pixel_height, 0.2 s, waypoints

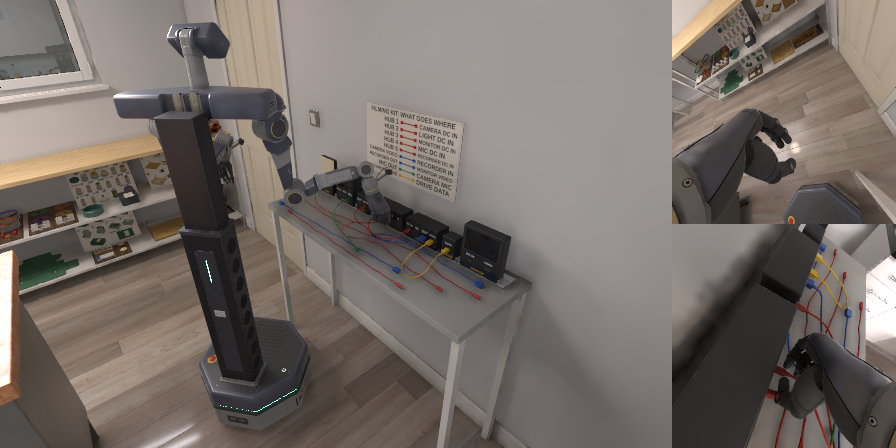R 150 793 1402, -4 96 29, 49 27 -83, 5, tips 15 33 106, 18 62 108, 6 44 67, -9 41 59, -22 40 53. L -568 726 1759, 21 98 -8, 74 -21 -64, 23, tips 15 -28 124, 23 -66 125, 6 -66 125, -10 -40 66, -21 -39 60. Base. Camera 835, -2 49 87, 100 5 0

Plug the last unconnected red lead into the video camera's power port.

R378218056500500500501t502499501i500500500m500500506r500499506l500500505 L229180109500500500500t500500500m500500500r500500500l500500500 B500500500
